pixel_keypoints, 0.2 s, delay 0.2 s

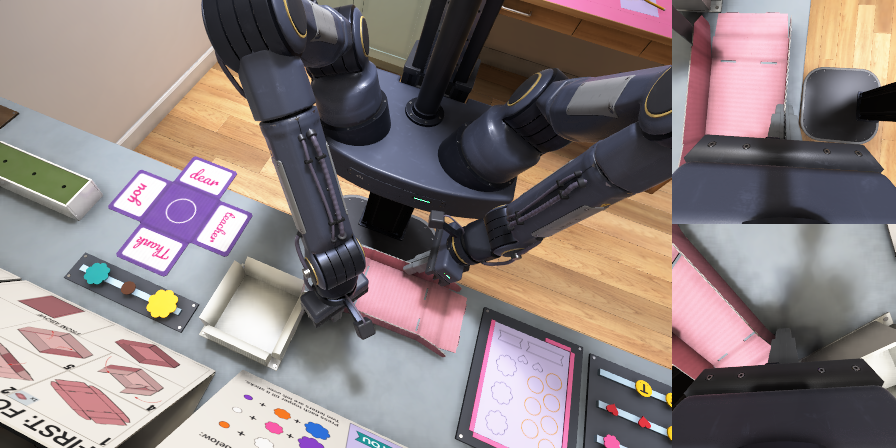R -2 171 742, 0 54 84, -81 49 -32, 0. L 154 88 802, -58 35 74, 34 -72 61, 1. Base. Camera 745, 9 -51 -86

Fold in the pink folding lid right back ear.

R504557539512597529503603533 L620536500575558498572566503 B500500500
